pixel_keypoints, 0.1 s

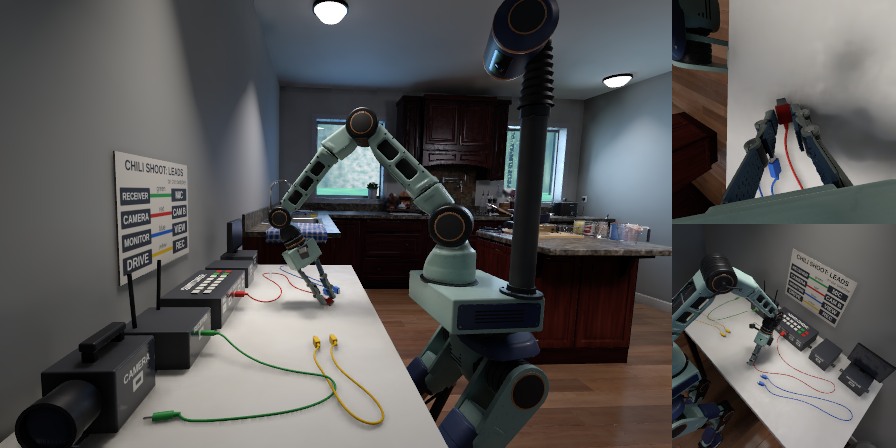R -32 222 1028, 47 87 16, -75 49 -45, 22. Base. Camera 352, 2 -100 -10

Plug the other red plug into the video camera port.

R473555505494602499486611502 B500500500
